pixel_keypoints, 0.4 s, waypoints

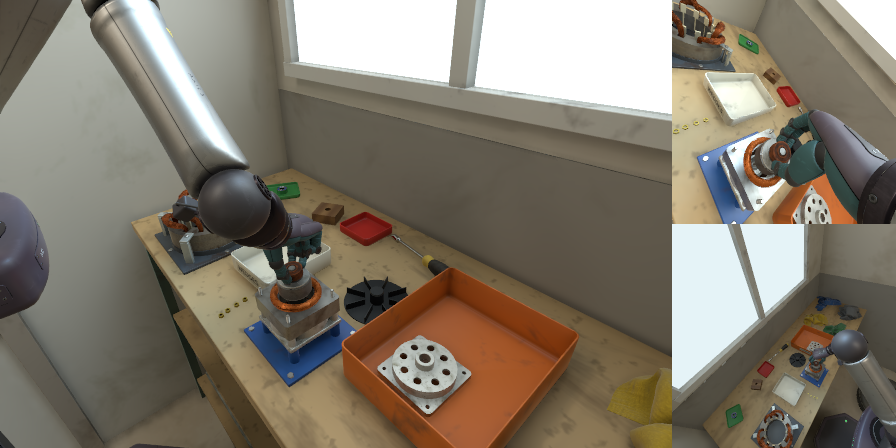R -73 74 627, 8 80 60, 30 -59 75, 26, tips 15 26 124, 24 67 125, 6 67 125, -10 42 56, -22 42 51. Base. Camera 1360, -5 -86 -51

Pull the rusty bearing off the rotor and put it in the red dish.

R452460546452568507459555496t503529489i498486495m500485494r500500500l500500500 B500500500
